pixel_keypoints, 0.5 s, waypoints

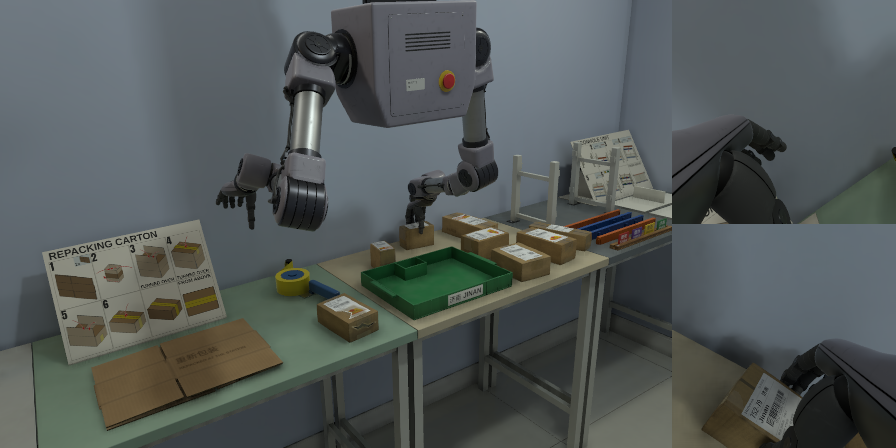R 298 13 1983, 6 95 32, -36 -28 89, 53, tips 15 12 124, 23 79 126, 5 80 125, -14 80 122, -35 81 110. L -258 -27 1486, -9 83 56, 49 53 -70, 96, tips 15 12 123, 26 -105 124, 5 -106 125, -16 -106 122, -40 -102 103. Base. Camera 1548, -6 -95 -32

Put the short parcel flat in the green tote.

R578449496582498500575492493t504545486i498474494m500485497r500493499l500497500 L407428500 B500500500
